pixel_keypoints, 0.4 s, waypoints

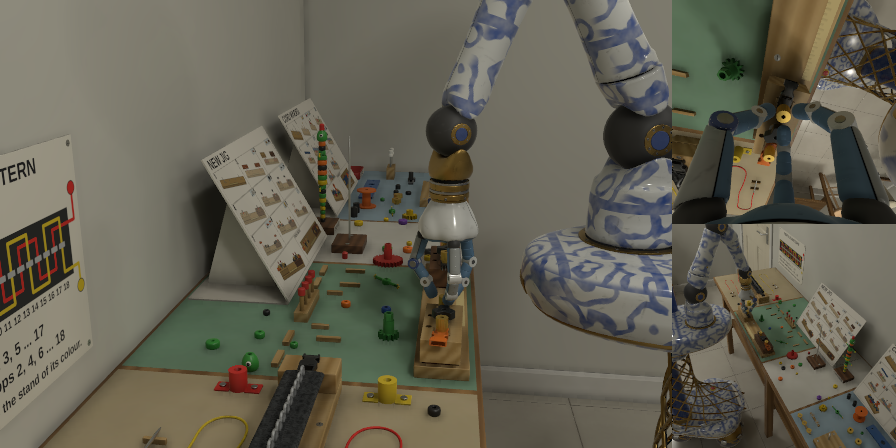R 170 105 1130, 1 96 28, 91 11 -40, 24, tips 0 -20 147, 17 10 146, -17 10 146. Base. Camera 503, -1 -96 -27

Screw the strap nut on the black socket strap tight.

R610494502592605495623606508t500500500i499500499m500500500 B500500500
